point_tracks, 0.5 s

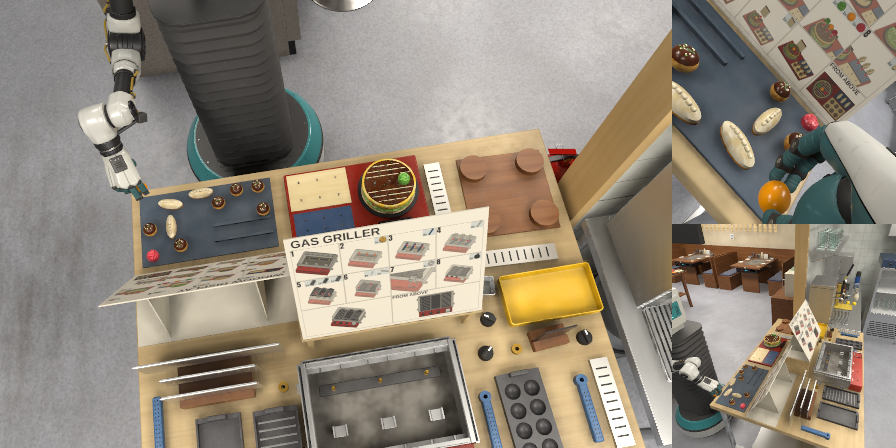R -531 -100 1633, 2 38 93, 41 84 -35, 22, tips 14 27 124, 24 64 126, 6 63 125, -10 41 57, -22 41 51. Base. Camera 1538, -2 -37 -93
0: (124.0, 165.4, 1.522)
1: (136.9, 179.7, 1.641)
2: (141.6, 192.4, 1.626)
3: (0.014, 0.027, 0.124)
4: (0.024, 0.064, 0.126)
5: (0.006, 0.063, 0.125)
6: (-0.010, 0.041, 0.057)
7: (-0.022, 0.041, 0.051)
base: (0.000, 0.000, 0.000)

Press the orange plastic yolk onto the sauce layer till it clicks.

0: (123.7, 164.8, 1.522)
1: (137.4, 181.4, 1.638)
2: (140.5, 189.6, 1.628)
3: (0.017, 0.043, 0.120)
4: (0.023, 0.055, 0.123)
5: (0.005, 0.057, 0.122)
6: (-0.010, 0.043, 0.056)
7: (-0.021, 0.040, 0.052)
base: (0.005, 0.016, 0.066)
